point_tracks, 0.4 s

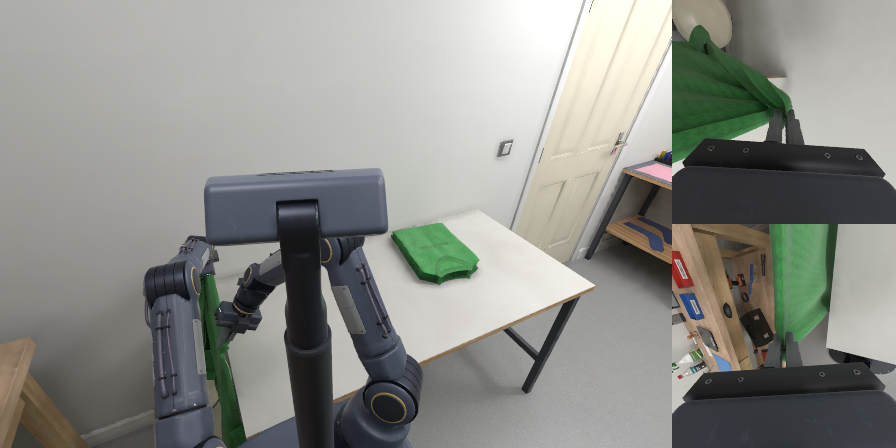R -307 322 941, -52 82 26, 75 29 59, 5. L -452 147 1212, -24 35 90, -32 -91 26, 5. Base. Camera 1016, -1 -84 -55
0: (241.7, 308.2, 0.911)
1: (217.6, 341.1, 0.934)
2: (226.2, 341.9, 0.949)
10: (202.2, 256.0, 1.104)
11: (205.0, 261.7, 1.215)
12: (206.6, 268.3, 1.209)
base: (0.000, 0.000, 0.000)

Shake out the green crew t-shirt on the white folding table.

0: (242.4, 307.9, 0.911)
1: (217.8, 340.7, 0.934)
2: (227.1, 341.7, 0.949)
10: (202.8, 255.7, 1.104)
11: (205.6, 262.1, 1.215)
12: (206.9, 267.5, 1.210)
base: (0.000, -0.122, -0.002)
